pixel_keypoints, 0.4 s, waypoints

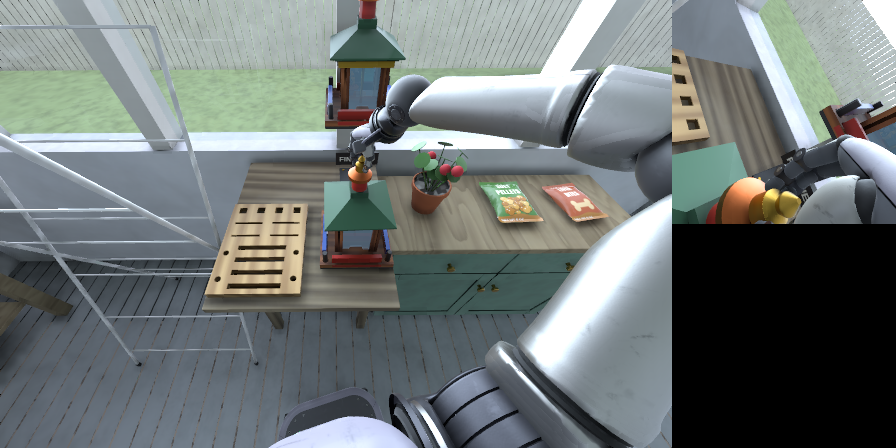R 57 -134 556, 1 63 78, -45 -69 56, 19, tips 10 23 104, 20 54 105, 5 55 105, -8 36 47. Base. Head -15 51. Camera 1439, 0 -63 -78

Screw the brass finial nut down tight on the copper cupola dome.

R528331499521414508526405493t503511497i499498499m500495498r500500500 B500500500
